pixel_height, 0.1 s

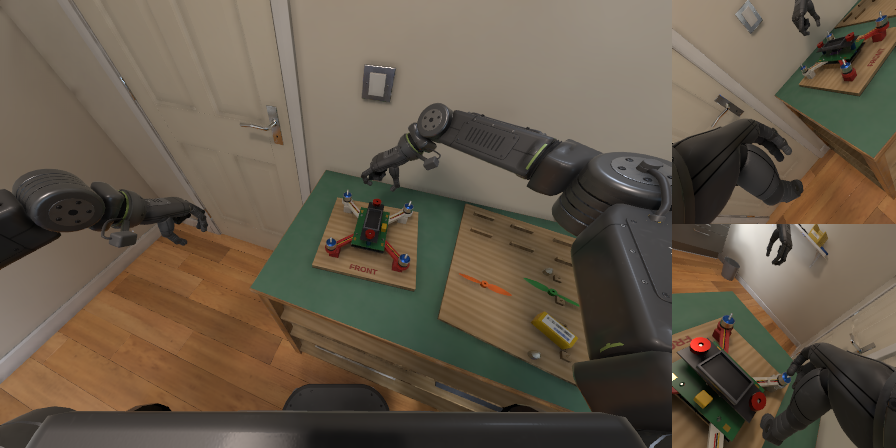R 120 403 470, 0 100 0, -98 0 18, 33, tips 13 5 102, 13 66 91, 5 37 63, -8 34 55, -18 33 50. L -315 389 299, 0 100 0, -50 0 -87, 32, tips 13 -17 104, 20 -62 105, 5 -62 105, -8 -34 55, -18 -32 50. Base. Head 0 50. Camera 561, 0 77 64, 100 0 0

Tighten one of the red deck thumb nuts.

R378190144500466500496t500505490i500499500m500500500r500500500l500500500 L191233172500500500501t500500500i500500500r500500500l500500499 B500500500
